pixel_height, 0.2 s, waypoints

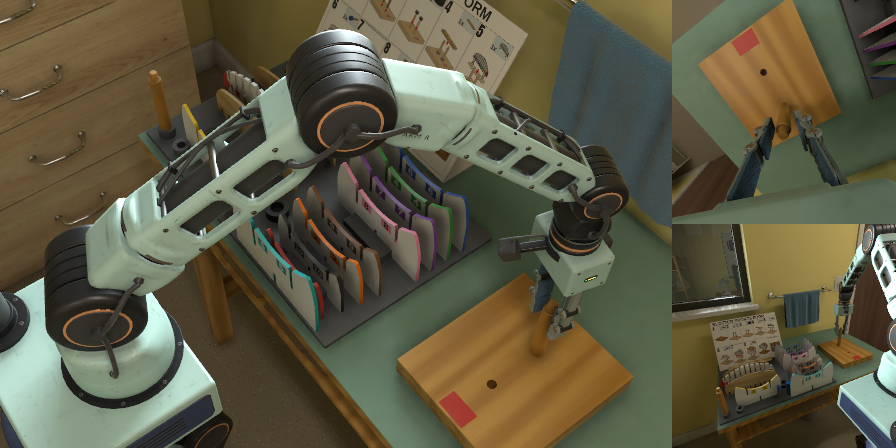R 284 1048 638, 1 100 -1, -37 1 93, 36. Base. Camera 1195, -1 80 61, 100 1 0

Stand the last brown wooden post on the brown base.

R550309156
